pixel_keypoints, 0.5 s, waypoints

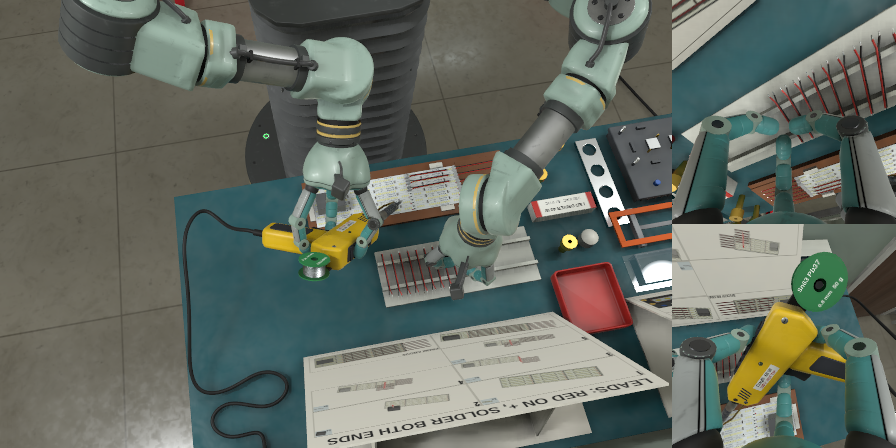R -5 26 831, -5 92 40, -89 -22 40, 63, tips 0 -42 146, 33 19 146, -34 20 146. L 208 65 975, 2 38 92, -98 17 -5, 13, tips 0 15 133, 12 -8 133, -12 -8 133. Base. Camera 951, -2 -38 -92

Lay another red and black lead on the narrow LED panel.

R500406499517534503475517496t501529491i472471483m516489494 L635520511610560510632555510t500500500i500500500m500500500 B500500500
